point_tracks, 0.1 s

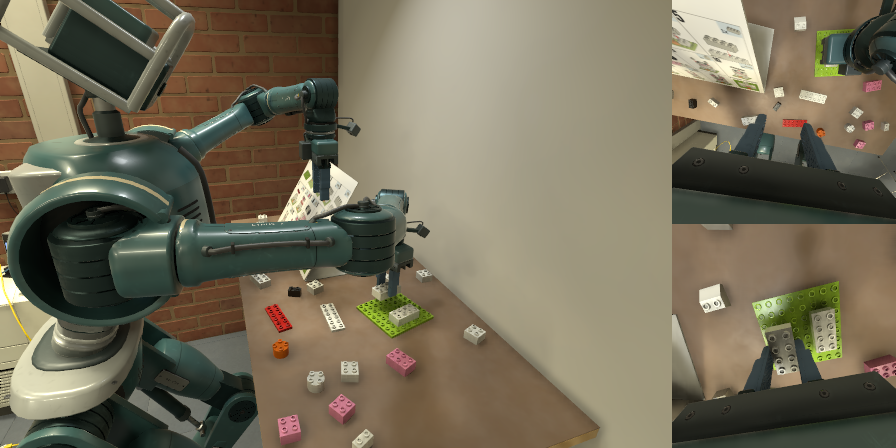R 119 149 852, 0 92 39, 55 33 -77, 30. L -34 -75 824, -1 92 39, 30 38 -88, 49. Base. Camera 1287, 0 -92 -39
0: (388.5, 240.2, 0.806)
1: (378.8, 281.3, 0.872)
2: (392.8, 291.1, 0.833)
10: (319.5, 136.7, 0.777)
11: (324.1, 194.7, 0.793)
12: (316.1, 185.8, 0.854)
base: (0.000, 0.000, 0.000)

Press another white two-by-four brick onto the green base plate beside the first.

0: (387.0, 243.1, 0.810)
1: (378.8, 284.7, 0.873)
2: (389.8, 292.6, 0.842)
